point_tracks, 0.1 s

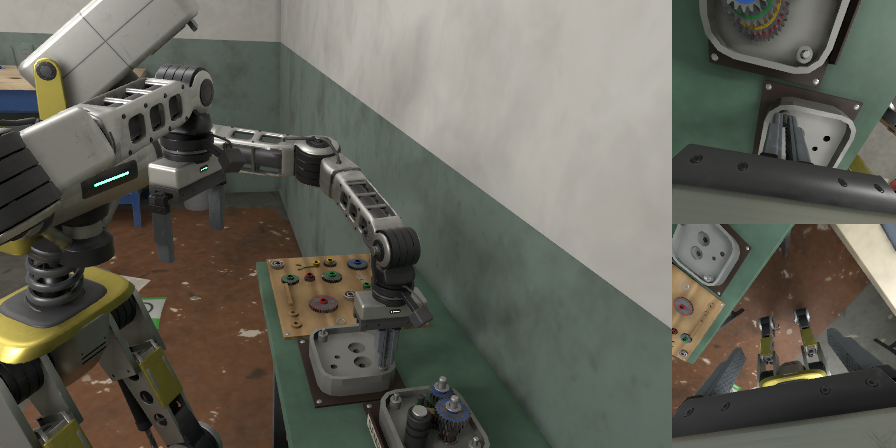R -207 18 761, -5 91 40, -37 36 -86, 110. L 83 227 904, -5 91 40, -97 4 -23, 7. Base. Camera 621, 5 -91 -40
0: (187.3, 155.3, 0.713)
1: (217.4, 219.6, 0.817)
2: (163.1, 253.6, 0.705)
10: (390.2, 295.2, 0.856)
11: (376.0, 355.9, 0.901)
12: (390.7, 354.4, 0.907)
base: (0.000, 0.000, 0.000)

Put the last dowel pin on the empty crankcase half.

0: (187.8, 155.5, 0.713)
1: (217.9, 219.9, 0.817)
2: (163.6, 253.9, 0.705)
10: (389.8, 298.3, 0.858)
11: (377.5, 358.6, 0.904)
12: (388.6, 357.4, 0.909)
